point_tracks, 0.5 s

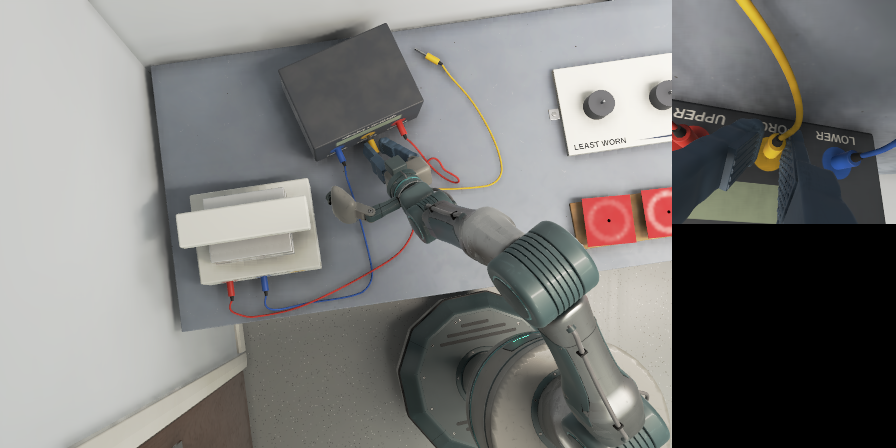R 74 -153 1393, -41 -57 71, -89 42 -18, 18. Base. Camera 2311, -1 -11 -99
0: (398.2, 179.6, 1.307)
1: (378.6, 145.8, 1.396)
2: (362.3, 153.3, 1.389)
base: (0.000, 0.000, 0.000)

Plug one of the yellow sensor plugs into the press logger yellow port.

0: (398.2, 183.8, 1.312)
1: (375.4, 151.4, 1.400)
2: (366.8, 155.3, 1.396)
